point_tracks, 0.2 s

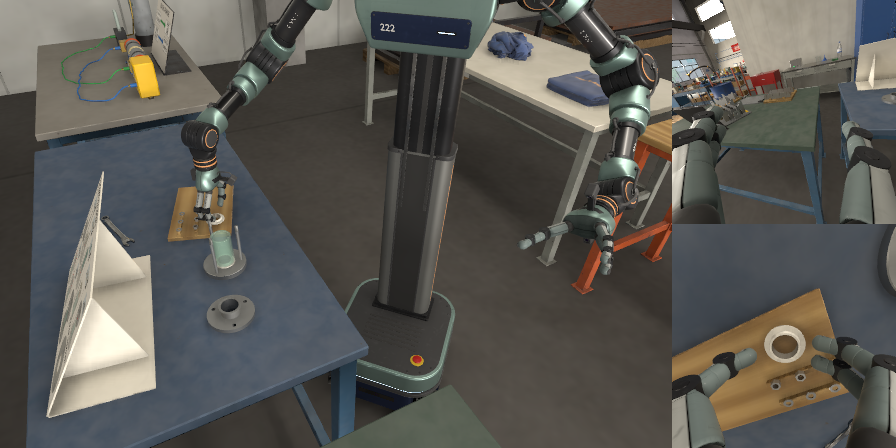R -341 -34 1320, 0 80 60, -23 58 -78, 56, tips 0 -37 135, 12 36 136, -12 36 136. L 420 52 865, -71 48 -52, -66 -19 72, 126, tips 0 75 145, 12 -74 147, -12 -74 147. Base. Camera 808, 0 -80 -60
0: (206.9, 174.1, 1.248)
1: (219.7, 203.5, 1.349)
2: (208.1, 218.7, 1.290)
3: (0.000, -0.037, 0.135)
4: (0.012, 0.036, 0.136)
5: (-0.012, 0.036, 0.136)
10: (589.8, 220.3, 0.927)
11: (524.5, 242.4, 0.917)
12: (605.1, 261.4, 0.812)
13: (0.000, 0.075, 0.145)
14: (0.012, -0.074, 0.147)
15: (-0.012, -0.074, 0.147)
base: (0.000, 0.000, 0.000)

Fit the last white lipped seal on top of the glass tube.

0: (207.4, 175.5, 1.251)
1: (219.9, 204.7, 1.353)
2: (208.5, 219.9, 1.294)
10: (589.8, 220.3, 0.927)
11: (524.5, 242.4, 0.917)
12: (605.1, 261.3, 0.812)
